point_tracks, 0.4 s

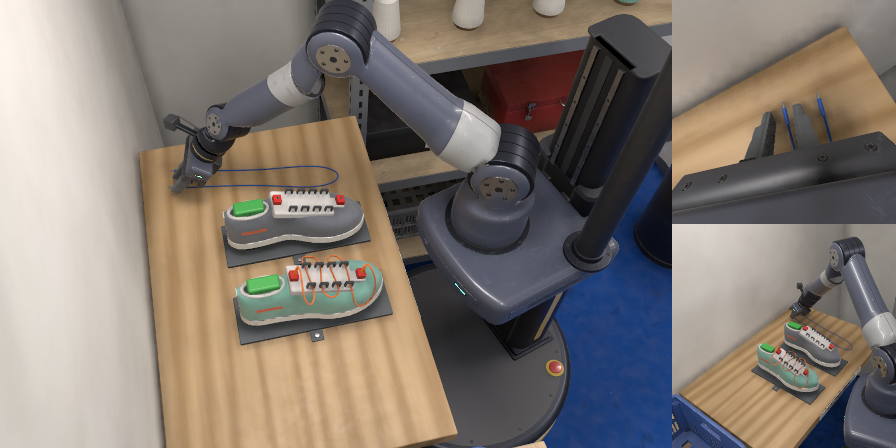R -333 -89 1533, -57 48 67, -3 -82 57, 24. Base. Camera 1239, 0 -56 -83
0: (203.1, 149.6, 1.453)
1: (176.3, 188.9, 1.521)
2: (178.4, 172.4, 1.546)
base: (0.000, 0.000, 0.000)

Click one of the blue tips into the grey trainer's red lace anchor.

0: (203.3, 151.9, 1.460)
1: (176.6, 191.0, 1.527)
2: (178.5, 174.4, 1.552)
